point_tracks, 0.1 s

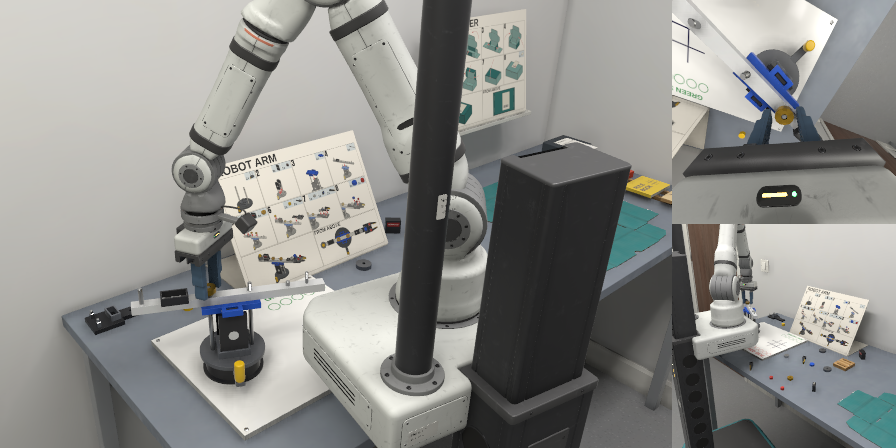R -223 109 1180, -2 89 45, -37 41 -83, 35. Base. Camera 827, 2 -89 -45
0: (202.6, 223.8, 1.126)
1: (215.4, 277.7, 1.203)
2: (198.9, 293.0, 1.157)
base: (0.000, 0.000, 0.000)

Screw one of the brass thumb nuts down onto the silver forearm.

0: (202.5, 223.9, 1.127)
1: (210.2, 282.5, 1.189)
2: (204.2, 288.1, 1.172)
base: (0.000, 0.000, 0.001)
